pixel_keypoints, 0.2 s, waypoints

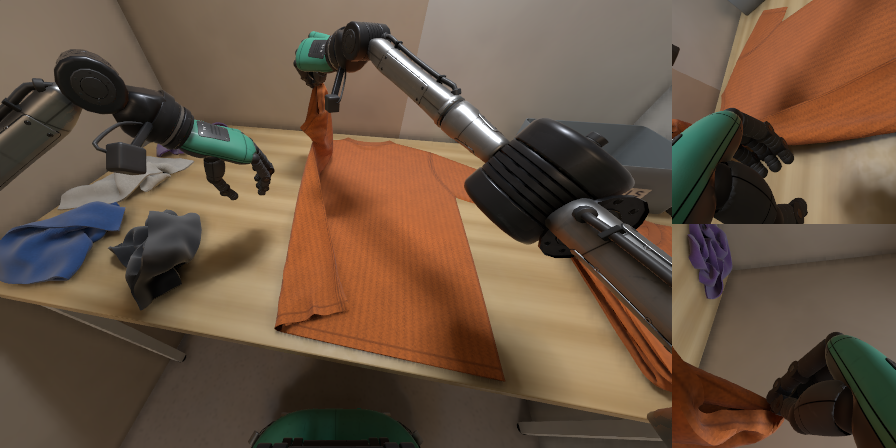R -52 -353 556, 0 -14 99, -92 -39 -6, 0, tips 15 48 123, 22 52 126, 2 50 127, -12 47 122, -28 49 109. L -166 -62 418, -7 54 84, -92 29 -27, 34, tips 15 -22 124, 21 -71 125, 4 -71 125, -12 -72 122, -28 -74 109. Base. Head 0 34. Camera 401, 0 -67 -74

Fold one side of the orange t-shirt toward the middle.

R471242500482290500474285500t506539474i497474486m503485491r500501500l500501500 L397391445405476462432467454t500500500i499501500m500500500r500500500l500500500 B500500500
